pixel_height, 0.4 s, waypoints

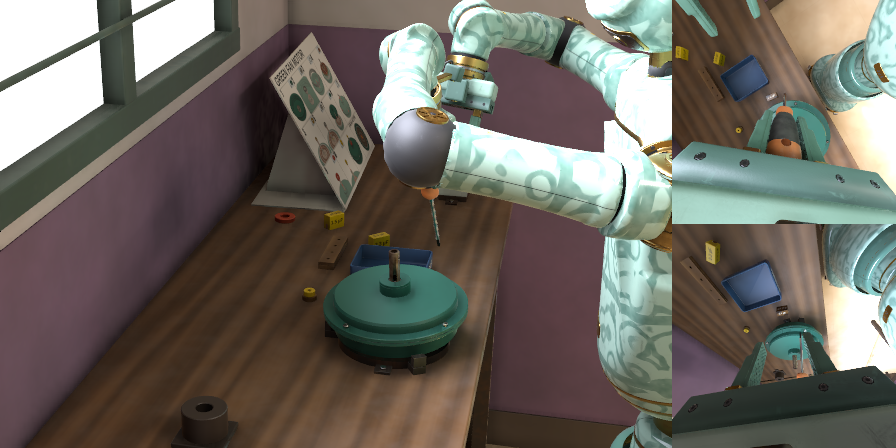R 190 568 1754, -21 92 -33, 94 9 -34, 52. L 146 557 1602, 17 94 30, 56 15 -81, 32. Base. Camera 801, 0 37 93, 100 -1 0

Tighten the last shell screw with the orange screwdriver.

R425144264463521509500 L407172239525458456491 B500500500
